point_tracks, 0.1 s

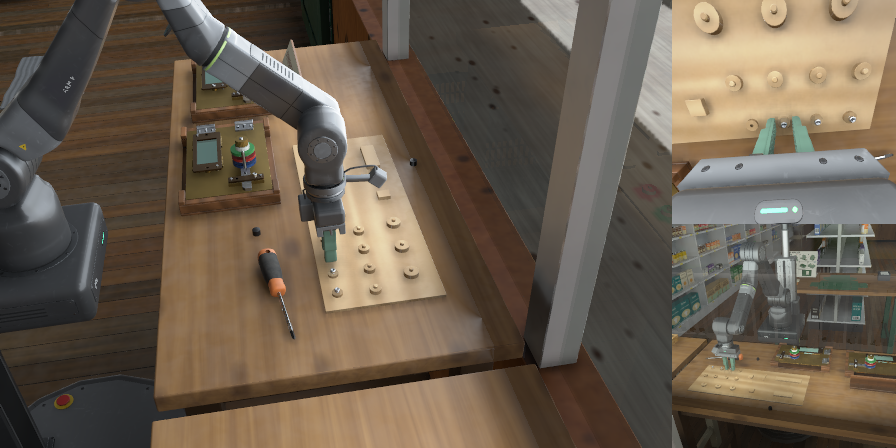R -12 44 1248, 4 79 61, 15 60 -78, 23. Base. Camera 815, -4 -79 -61
0: (324.5, 191.8, 1.175)
1: (326.4, 240.3, 1.265)
2: (329.9, 256.0, 1.231)
base: (0.000, 0.000, 0.000)

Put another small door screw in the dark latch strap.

0: (324.5, 192.3, 1.175)
1: (327.0, 243.6, 1.259)
2: (329.2, 253.5, 1.238)
